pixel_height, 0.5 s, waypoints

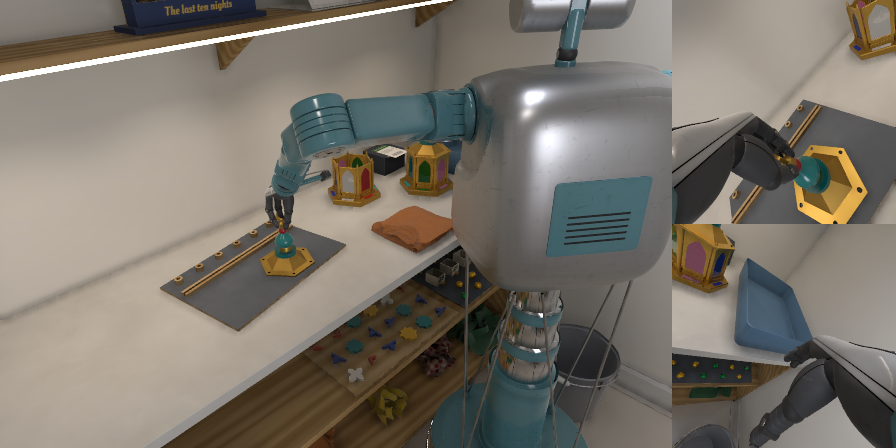R 663 591 1333, 0 100 0, -8 0 100, 96, tips 15 -12 123, 21 106 124, 4 106 125. L -171 603 1073, 0 100 -1, 62 -1 -78, 8, tips 15 -35 124, 21 -59 126, 4 -58 124. Base. Camera 733, -3 50 87, 100 6 0

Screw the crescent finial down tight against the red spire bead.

R567162142 L281222129500516500499t500501500i500500500m500499500 B500500500
